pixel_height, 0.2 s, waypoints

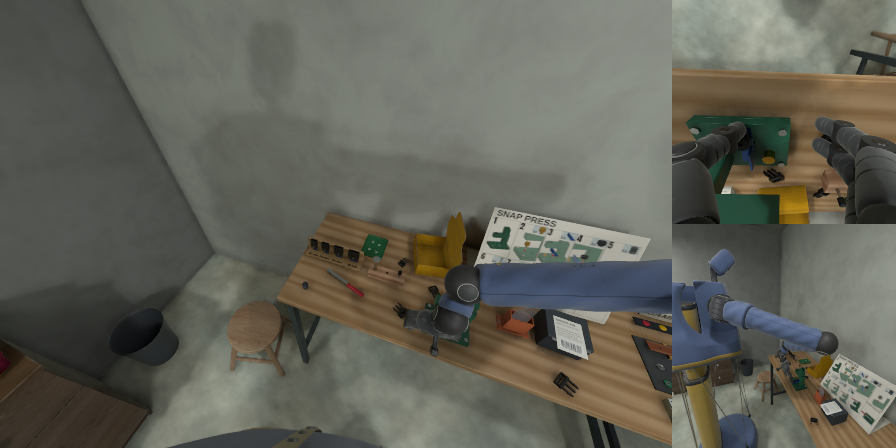R 298 839 360, 10 94 32, -93 -3 37, 90, tips 0 -62 176, 15 50 178, -15 50 178. Base. Camera 882, 0 70 71, 100 1 0

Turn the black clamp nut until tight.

R422321044501498500481t500520499i500500500m500500500 B500500500
